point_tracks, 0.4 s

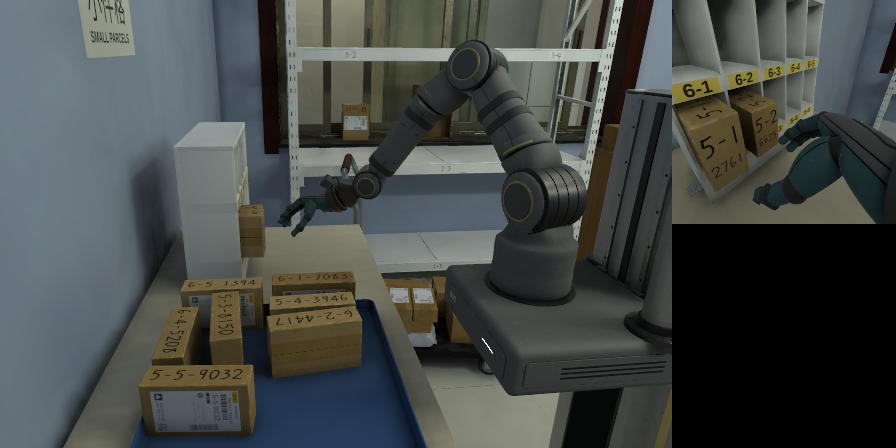R -108 5 1117, -66 75 -5, -46 -35 81, 56, tips 12 5 105, 18 74 106, 3 73 105. Base. Camera 527, 1 -94 -34
0: (322.7, 186.3, 1.123)
1: (294.9, 231.2, 1.086)
2: (282.2, 219.5, 1.148)
3: (0.012, 0.005, 0.105)
4: (0.018, 0.074, 0.106)
5: (0.003, 0.073, 0.105)
base: (0.000, 0.000, 0.000)

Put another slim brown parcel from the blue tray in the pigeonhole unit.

0: (322.6, 187.9, 1.075)
1: (300.7, 237.4, 1.031)
2: (278.3, 223.2, 1.076)
4: (0.019, 0.073, 0.106)
5: (0.003, 0.074, 0.105)
